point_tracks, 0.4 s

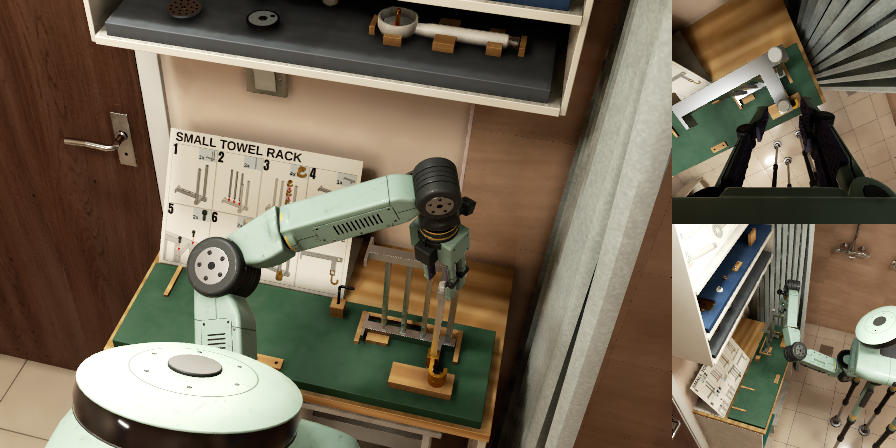R 182 92 1462, 13 59 79, 75 47 -47, 40. Base. Camera 1375, 1 -72 -69
0: (438.8, 236.0, 1.366)
1: (427.1, 268.0, 1.476)
2: (455.5, 285.5, 1.447)
base: (0.000, 0.000, 0.000)

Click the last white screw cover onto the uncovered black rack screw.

0: (391.7, 277.3, 1.301)
1: (399.1, 276.6, 1.426)
2: (437.9, 301.1, 1.388)
